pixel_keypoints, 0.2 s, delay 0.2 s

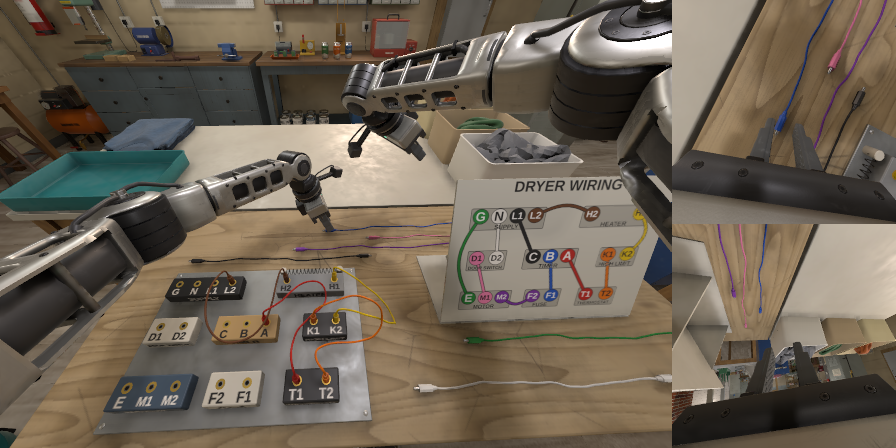R 183 -169 522, 66 25 71, -46 -61 65, 26. L -24 -3 645, 33 60 73, 28 67 -68, 26. Base. Head 0 45. Camera 1296, 0 -71 -71

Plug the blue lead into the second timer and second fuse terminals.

R552346500 L477466537495514533491498531 B500500500
